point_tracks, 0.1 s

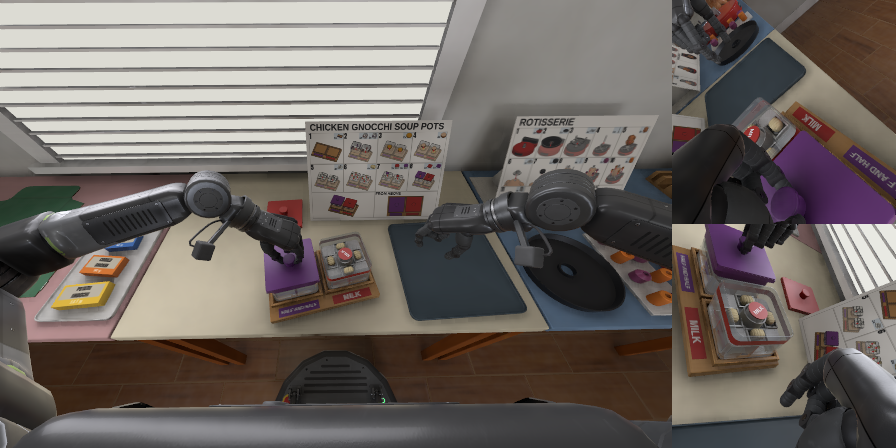R 218 54 496, 0 61 79, -87 -39 30, 31, tips 15 15 125, 15 78 125, 7 44 74, -10 40 66, -21 39 60. L -110 84 524, 3 64 77, -100 -1 5, 8, tips 15 -31 123, 15 -63 125, 7 -44 70, -10 -40 63, -21 -39 56. Base. Head -1 50. Camera 586, 0 -62 -79
0: (457.1, 212.2, 0.401)
1: (445.3, 252.4, 0.488)
2: (422.3, 242.7, 0.504)
3: (0.015, 0.015, 0.125)
4: (0.015, 0.078, 0.125)
5: (0.007, 0.044, 0.074)
6: (-0.010, 0.040, 0.066)
7: (-0.021, 0.039, 0.060)
10: (275.9, 227.0, 0.432)
11: (282.0, 258.8, 0.525)
12: (293.7, 259.0, 0.524)
13: (0.015, -0.031, 0.123)
14: (0.015, -0.063, 0.125)
15: (0.007, -0.044, 0.070)
16: (-0.010, -0.040, 0.063)
17: (-0.021, -0.039, 0.056)
base: (0.000, 0.000, 0.000)
head: (-0.010, 0.873)

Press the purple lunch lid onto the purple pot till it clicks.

0: (457.2, 212.3, 0.401)
1: (445.5, 252.5, 0.488)
2: (422.3, 242.8, 0.503)
6: (-0.010, 0.040, 0.065)
7: (-0.021, 0.039, 0.059)
10: (275.0, 225.0, 0.428)
11: (282.9, 257.4, 0.521)
12: (291.5, 257.6, 0.520)
13: (0.018, -0.056, 0.114)
14: (0.020, -0.038, 0.114)
15: (0.007, -0.044, 0.068)
16: (-0.010, -0.040, 0.060)
17: (-0.020, -0.040, 0.054)
